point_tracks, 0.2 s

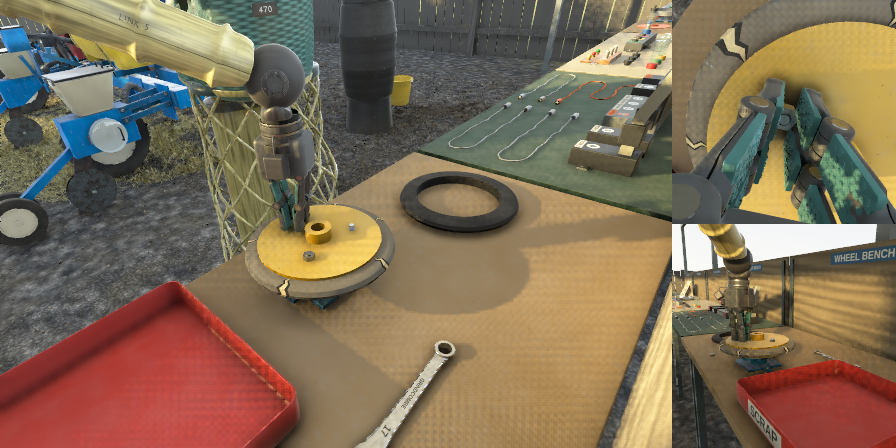R -72 -15 672, 7 83 55, 96 9 -25, 12. Base. Camera 462, -7 -83 -55
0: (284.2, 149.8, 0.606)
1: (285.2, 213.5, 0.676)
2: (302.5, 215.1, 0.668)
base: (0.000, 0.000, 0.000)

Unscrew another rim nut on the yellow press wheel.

0: (283.9, 149.5, 0.606)
1: (287.7, 215.0, 0.670)
2: (299.3, 213.1, 0.673)
